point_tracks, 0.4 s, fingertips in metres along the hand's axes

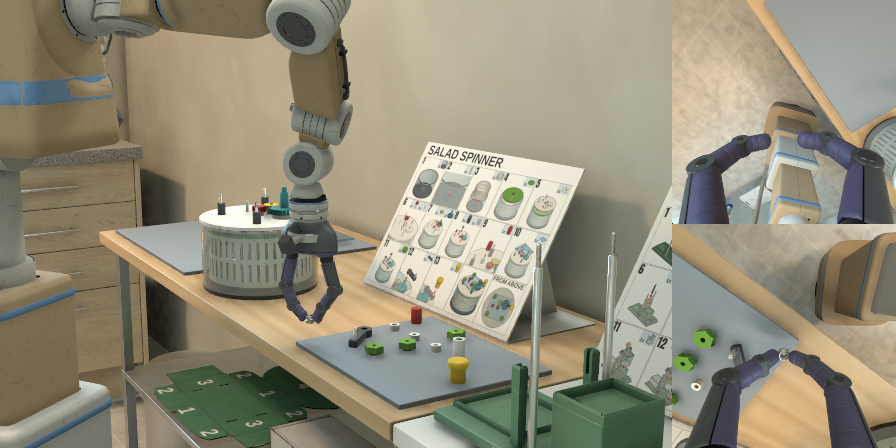R -40 136 1510, 0 98 21, -89 -9 45, 9, tips 0 -13 146, 0 13 147. L -514 -176 2065, -1 98 20, 99 4 -11, 26, tips 0 22 130, 0 -21 130. Base. Camera 500, -1 -98 -21
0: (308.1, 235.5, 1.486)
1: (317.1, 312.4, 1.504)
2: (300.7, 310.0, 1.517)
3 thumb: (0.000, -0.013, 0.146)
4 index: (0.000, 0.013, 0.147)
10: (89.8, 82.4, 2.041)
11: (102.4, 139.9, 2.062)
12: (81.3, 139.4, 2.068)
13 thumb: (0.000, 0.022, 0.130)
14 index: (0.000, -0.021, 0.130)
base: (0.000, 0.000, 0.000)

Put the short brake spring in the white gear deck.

0: (302.2, 198.5, 1.560)
1: (309.0, 271.4, 1.584)
2: (296.8, 271.1, 1.586)
3 thumb: (0.000, -0.007, 0.144)
4 index: (0.000, 0.003, 0.143)
10: (89.6, 82.4, 2.041)
11: (102.5, 139.9, 2.062)
12: (81.1, 139.4, 2.068)
